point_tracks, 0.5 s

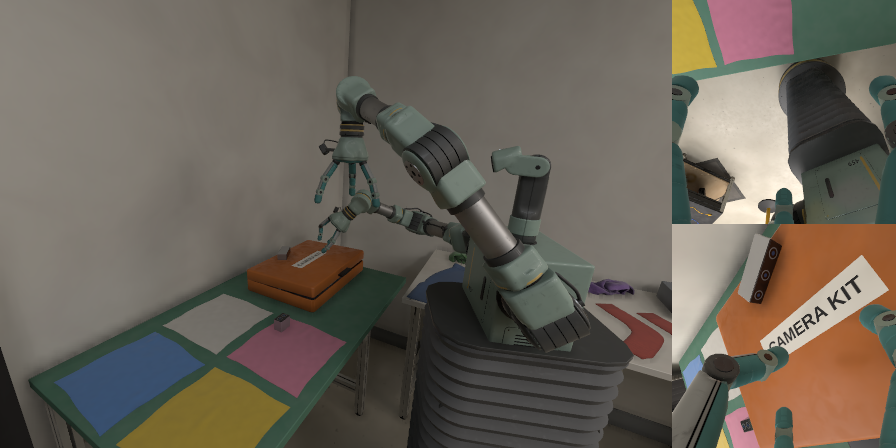R -63 64 1293, -71 66 26, 69 72 6, 86, tips 0 -4 144, 65 37 146, -64 37 147. L 33 -70 792, -3 96 28, 16 -27 95, 142, tips 0 82 147, 71 -41 147, -71 -41 147. Base. Camera 622, 4 -96 -28
0: (340.5, 219.4, 1.263)
1: (311.4, 229.1, 1.290)
2: (328.8, 247.2, 1.296)
3: (0.000, -0.004, 0.144)
4: (0.065, 0.037, 0.146)
5: (-0.064, 0.037, 0.147)
10: (350.0, 148.1, 0.758)
11: (351.2, 190.6, 0.869)
12: (343.5, 202.6, 0.715)
13: (0.000, 0.082, 0.147)
14: (0.071, -0.041, 0.147)
15: (-0.071, -0.041, 0.147)
base: (0.000, 0.000, 0.000)

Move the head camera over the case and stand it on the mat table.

0: (319.7, 225.3, 1.310)
1: (289.2, 226.3, 1.318)
2: (300.8, 247.4, 1.340)
3: (0.000, -0.005, 0.144)
4: (0.065, 0.037, 0.147)
